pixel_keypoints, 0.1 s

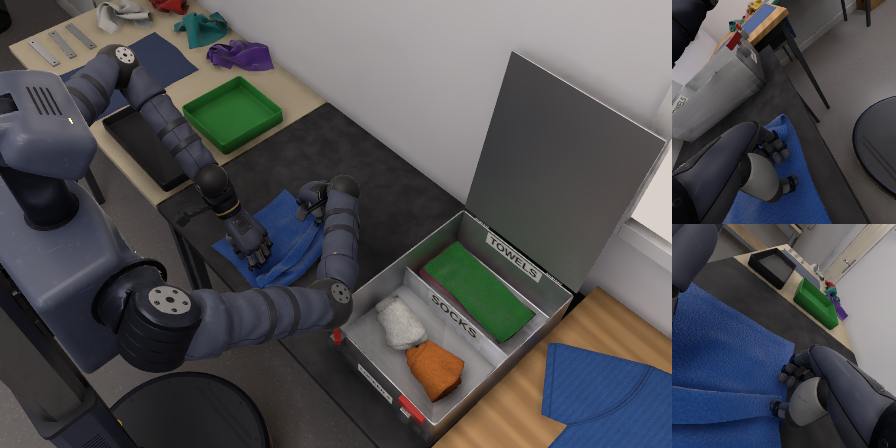R -60 -18 1573, -1 58 81, -60 -65 46, 25, tips 15 27 124, 21 66 125, 4 67 125, -13 67 122, -28 69 109. L -211 86 1495, -2 59 81, -73 -56 39, 24, tips 15 -27 125, 21 -66 125, 4 -67 125, -12 -67 122, -28 -69 109. Base. Camera 2062, -1 -61 -79

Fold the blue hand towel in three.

R471433498476487499468472497t500501500i500500500m500500500r500500500l500500500 L401500497401538497412551498t500500500i500500500m500500500r500500500l500500500 B500500500
